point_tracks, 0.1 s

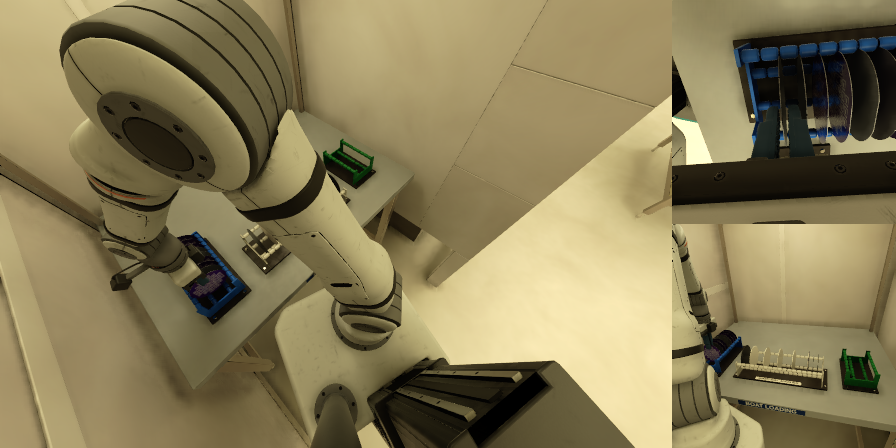R -348 142 581, 0 55 84, -73 -57 37, 8. Camera 682, 0 -55 -84
0: (172.7, 258.7, 0.480)
1: (203.6, 281.3, 0.575)
2: (198.0, 274.2, 0.586)

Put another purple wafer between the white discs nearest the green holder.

0: (172.7, 258.8, 0.480)
1: (202.8, 280.4, 0.577)
2: (198.8, 275.3, 0.584)
